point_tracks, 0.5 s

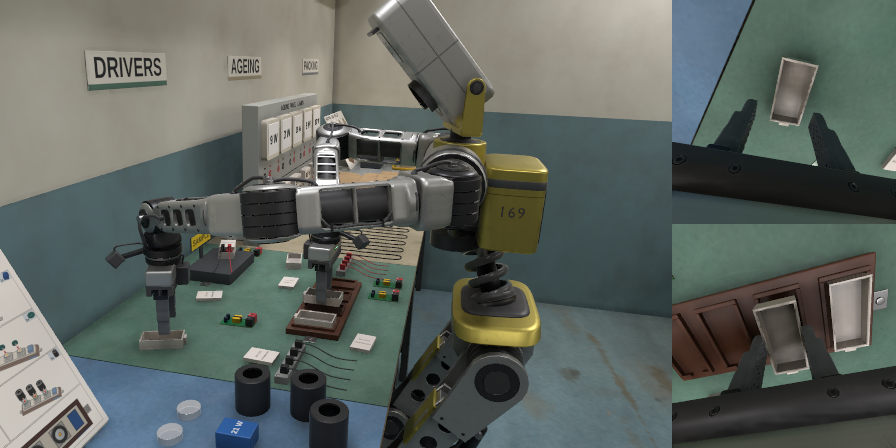R -26 149 1183, -4 95 30, -22 28 -93, 39. L -324 183 1032, -4 95 30, -13 -30 95, 58. Base. Camera 545, 4 -96 -29
0: (324.6, 239.3, 1.148)
1: (326.2, 285.5, 1.211)
2: (319.6, 296.2, 1.156)
10: (162.7, 259.9, 0.997)
11: (169.7, 309.1, 1.069)
12: (162.8, 328.0, 0.996)
base: (0.000, 0.000, 0.000)

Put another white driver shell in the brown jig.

0: (325.2, 239.6, 1.147)
1: (326.4, 286.4, 1.207)
2: (320.7, 296.1, 1.158)
10: (156.9, 261.5, 1.003)
11: (163.9, 310.4, 1.075)
12: (157.4, 329.2, 1.001)
